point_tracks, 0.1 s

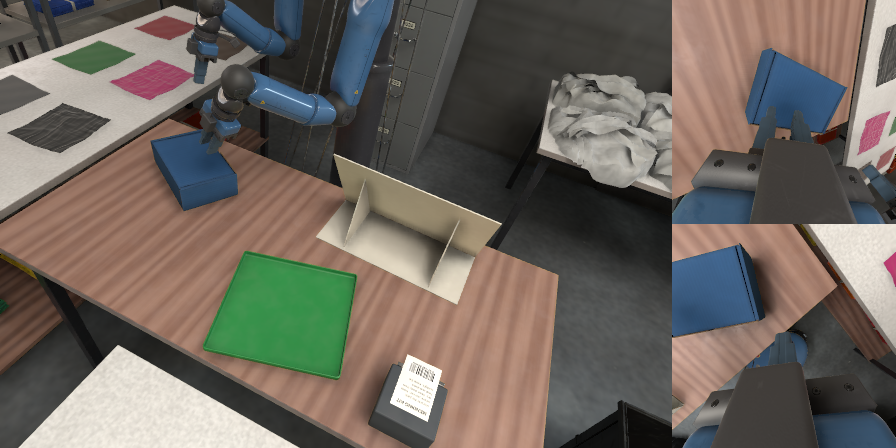R -424 -449 1290, -33 76 56, -54 -64 54, 0. L -335 -210 1099, -51 50 70, -59 -79 14, 24. Base. Camera 863, 12 -70 -70
0: (204.2, 39.0, 1.222)
1: (199.3, 79.4, 1.285)
2: (196.9, 76.5, 1.296)
10: (222.3, 112.3, 1.015)
11: (203.4, 137.1, 1.102)
12: (212.6, 149.9, 1.096)
base: (0.000, 0.000, 0.000)

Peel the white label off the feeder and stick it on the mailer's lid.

0: (204.4, 39.0, 1.222)
1: (199.4, 79.4, 1.285)
2: (197.1, 76.4, 1.295)
10: (228.0, 114.8, 0.986)
11: (200.1, 137.1, 1.060)
12: (210.6, 151.0, 1.061)
